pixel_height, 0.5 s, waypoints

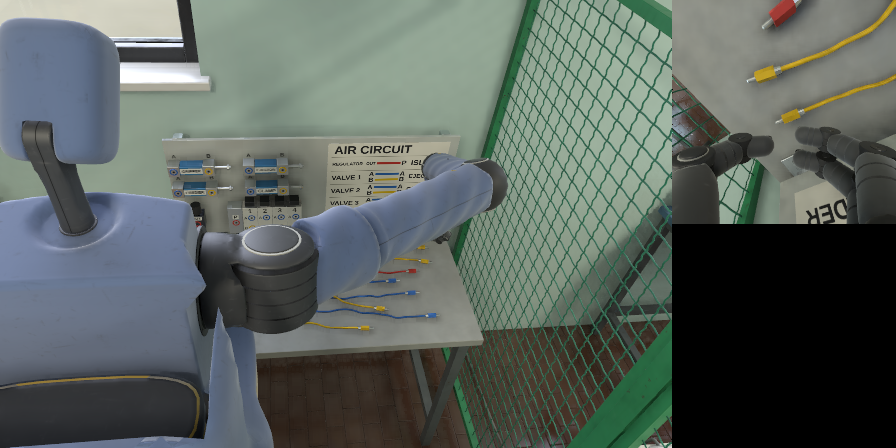R 390 1238 1299, 11 98 17, -86 0 51, 22, tips 0 -23 159, 15 22 160, -15 22 160. Base. Camera 1289, 3 68 74, 100 -5 0

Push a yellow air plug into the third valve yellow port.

R425239051497542502501t500500500i500501500m500500500 B500500500
